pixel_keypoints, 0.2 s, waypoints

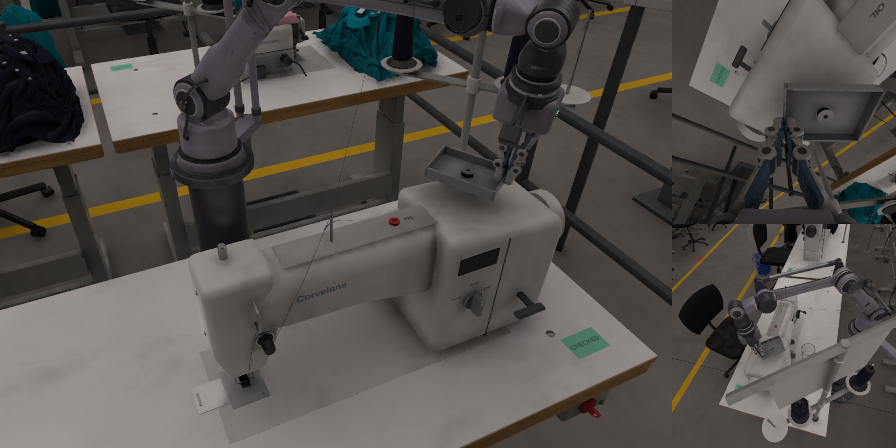R 256 -80 830, 0 67 75, -87 -37 33, 2. Camera 741, 1 -78 -62

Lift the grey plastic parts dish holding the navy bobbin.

R703343519691446510680440510
